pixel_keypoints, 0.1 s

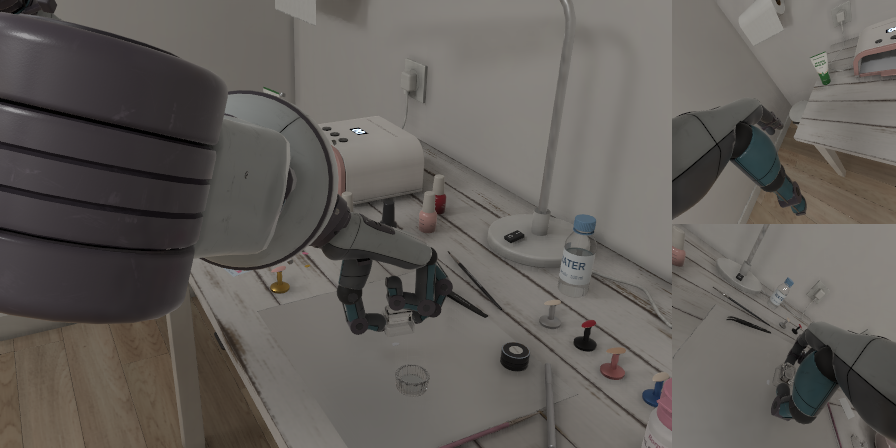R 79 127 844, 15 92 35, 98 -19 8, 18, tips 25 31 134, 26 83 135, 8 56 79. L -460 -220 1212, -1 90 44, -33 42 -85, 119, tips 21 13 152, 30 -130 154, 6 -130 154. Camera 524, 1 -90 -44

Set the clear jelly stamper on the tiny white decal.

R548531517551664517568659515t500504498i501494498m500499501 L229210500
